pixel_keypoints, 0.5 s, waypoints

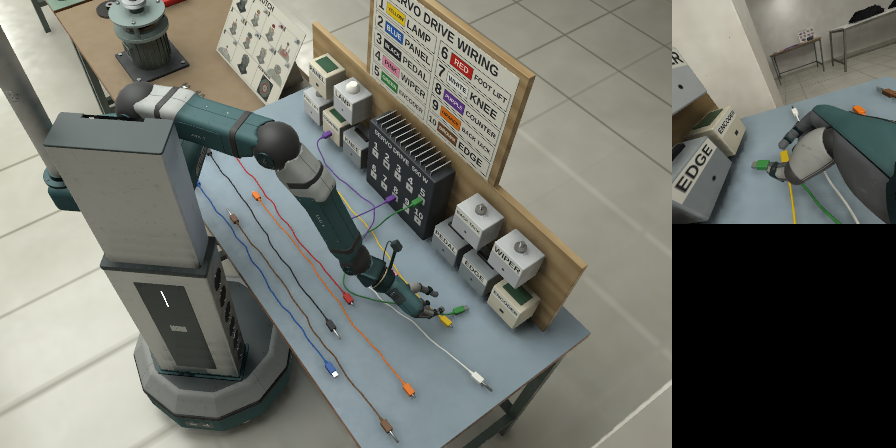R 249 191 1465, 81 11 58, 26 82 -51, 14, tips 15 26 124, 15 68 126, 6 43 74. Base. Camera 2158, 0 -59 -80

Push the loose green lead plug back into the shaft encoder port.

R566619510t500500500i500499500m500500500 B500500500
